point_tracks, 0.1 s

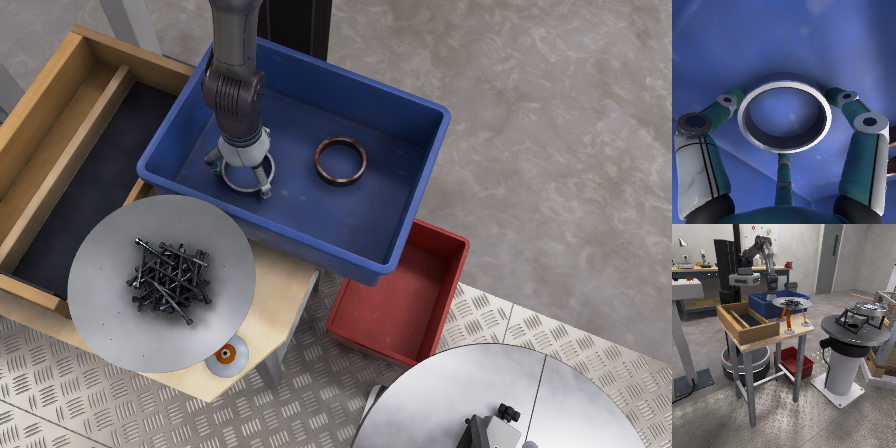R -146 -89 911, -7 36 93, 100 -3 9, 85, tips 0 -49 123, 44 25 123, -42 24 123. Camera 1647, 7 -36 -93
0: (241.2, 132.6, 0.799)
1: (215.2, 170.3, 0.906)
2: (279.3, 168.7, 0.916)
3: (0.000, -0.049, 0.123)
4: (0.044, 0.025, 0.123)
5: (-0.042, 0.024, 0.123)

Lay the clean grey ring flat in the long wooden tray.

0: (241.0, 132.5, 0.800)
1: (221.4, 170.1, 0.908)
2: (273.6, 168.7, 0.915)
3: (0.000, -0.027, 0.121)
4: (0.009, 0.006, 0.115)
5: (-0.008, 0.005, 0.114)
